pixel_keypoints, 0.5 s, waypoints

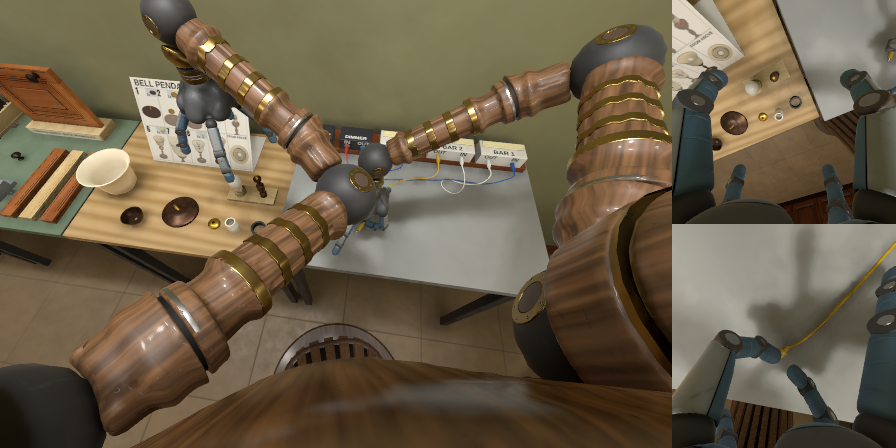R 87 -9 876, -2 49 87, 79 54 -29, 19, tips 0 -19 163, 146 0 157, -1 20 163, -145 0 159. L -276 -210 695, 0 48 88, 98 -16 9, 195, tips 0 110 179, 110 0 179, 0 -110 179, -110 0 179. Base. Camera 799, 0 -47 -88

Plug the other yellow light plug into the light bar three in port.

R531469539521493535533504533t500500500i499500501m500500501r498500499 L374317500 B500500500
